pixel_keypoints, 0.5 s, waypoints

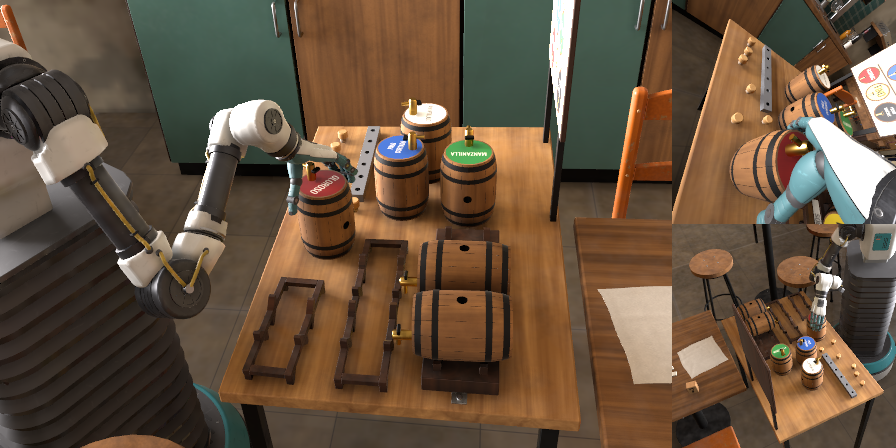R -34 -56 1397, 21 86 47, 65 -48 59, 96, tips 15 -22 118, 21 115 118, 4 116 120, -13 116 116, -28 113 96. Base. Camera 918, -10 -79 -60

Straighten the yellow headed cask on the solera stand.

R463331475t500500500i500499500m500500500r500500500l500500501 B500500500
